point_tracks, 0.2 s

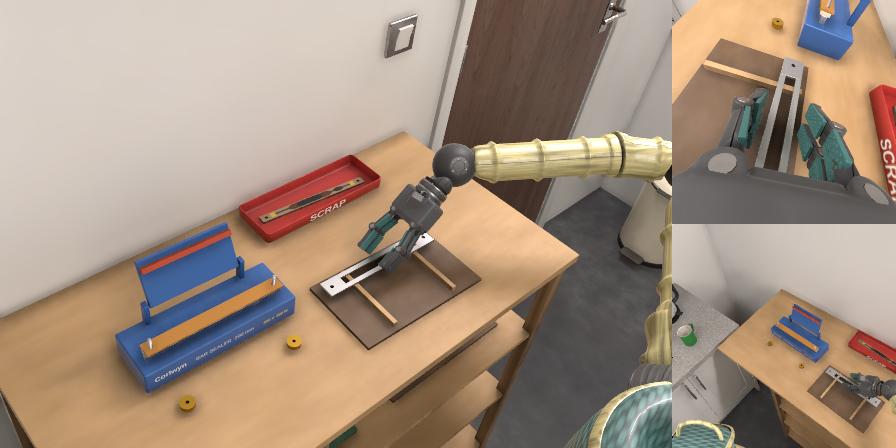R 87 59 1425, -65 76 6, -63 -57 53, 52. Base. Camera 1054, 9 -73 -68
0: (417.2, 206.6, 1.418)
1: (390.2, 262.9, 1.406)
2: (366.6, 241.6, 1.444)
base: (0.000, 0.000, 0.000)

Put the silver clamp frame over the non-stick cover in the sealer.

0: (416.5, 208.9, 1.421)
1: (389.6, 265.1, 1.410)
2: (366.1, 243.8, 1.447)
